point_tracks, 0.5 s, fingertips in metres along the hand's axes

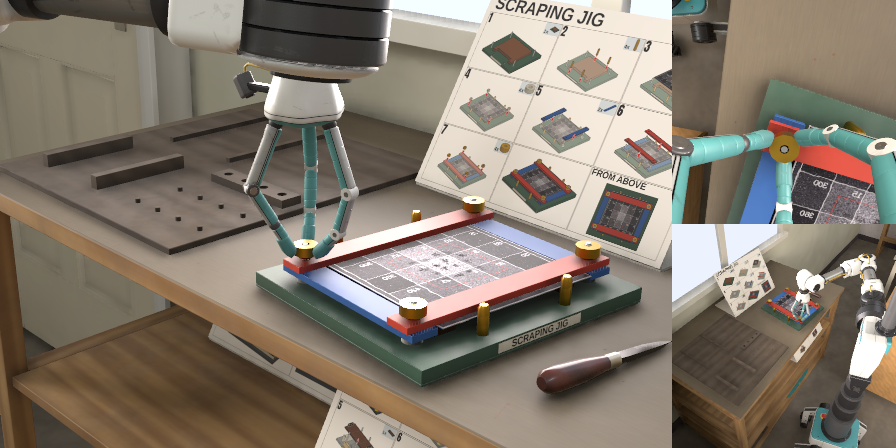R -34 23 1183, 0 93 36, 91 -15 39, 21, tips 0 -17 198, 14 9 199, -15 9 198. Base. Camera 508, 0 -93 -36
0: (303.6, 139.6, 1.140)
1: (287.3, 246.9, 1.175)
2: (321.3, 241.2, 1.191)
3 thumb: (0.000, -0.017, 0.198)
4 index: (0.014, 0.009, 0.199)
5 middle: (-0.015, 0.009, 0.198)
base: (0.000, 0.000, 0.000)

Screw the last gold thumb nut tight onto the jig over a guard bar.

0: (303.6, 139.0, 1.140)
1: (297.0, 240.2, 1.192)
2: (312.3, 246.9, 1.174)
3 thumb: (0.001, -0.002, 0.193)
4 index: (-0.009, -0.003, 0.189)
5 middle: (0.006, -0.002, 0.190)
